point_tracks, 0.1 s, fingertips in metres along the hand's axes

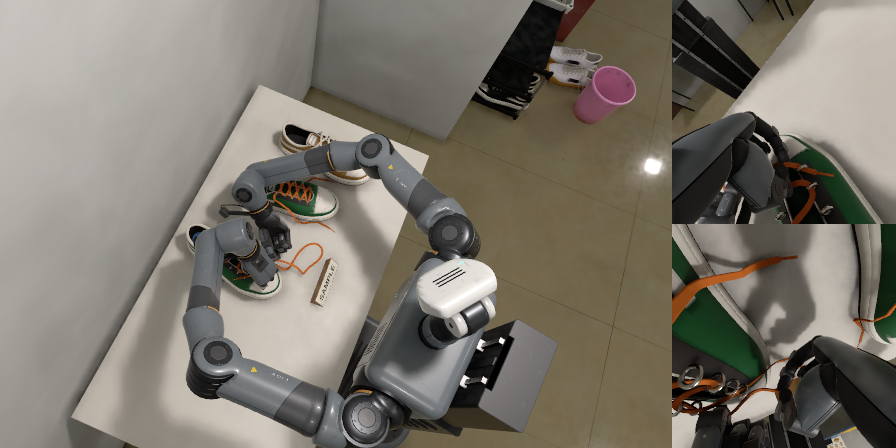R -161 101 1423, 22 97 -10, 38 1 92, 0, tips 17 39 108, 24 50 109, 6 45 63, -14 43 56. L -220 136 1401, -27 15 95, -74 -67 -11, 0, tips 16 -39 107, 24 -50 109, 6 -45 63, -14 -43 56. Base. Camera 1452, 11 -34 -93
0: (267.5, 217.3, 1.436)
1: (274.7, 259.9, 1.414)
2: (278.3, 259.5, 1.432)
3 thumb: (0.017, 0.039, 0.108)
4 index: (0.024, 0.050, 0.109)
5 middle: (0.006, 0.045, 0.063)
6 ring: (-0.014, 0.043, 0.056)
10: (259.7, 270.6, 1.287)
11: (251.0, 270.9, 1.400)
12: (256.5, 275.8, 1.402)
13 thumb: (0.016, -0.039, 0.107)
14 index: (0.024, -0.050, 0.109)
15 middle: (0.006, -0.045, 0.063)
16 ring: (-0.014, -0.043, 0.056)
base: (0.000, 0.000, 0.000)

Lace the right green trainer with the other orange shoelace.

0: (266.4, 217.2, 1.438)
1: (273.7, 259.6, 1.416)
2: (277.2, 259.2, 1.435)
3 thumb: (0.018, 0.034, 0.107)
4 index: (0.025, 0.058, 0.108)
5 middle: (0.006, 0.045, 0.069)
6 ring: (-0.014, 0.042, 0.063)
10: (259.7, 270.7, 1.287)
11: (250.9, 271.0, 1.400)
12: (256.5, 275.8, 1.402)
13 thumb: (0.018, -0.044, 0.105)
14 index: (0.024, -0.046, 0.106)
16 ring: (-0.013, -0.042, 0.056)
